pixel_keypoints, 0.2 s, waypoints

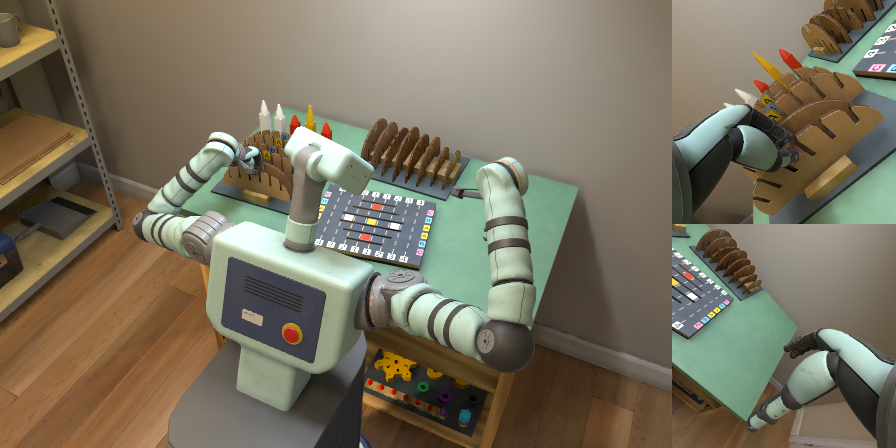R 328 -5 1304, 0 75 67, 45 -60 67, 81, tips 13 -10 103, 18 89 104, 3 90 105. L -231 -147 1788, 8 63 78, -40 73 -55, 1, tips 13 -35 104, 18 -48 105, 2 -48 106. Base. Camera 1190, 0 -74 -67

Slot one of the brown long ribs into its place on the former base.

R666426500649517500662474500 L410366492417414493419411491t502483492i500510496m501508496 B500500500
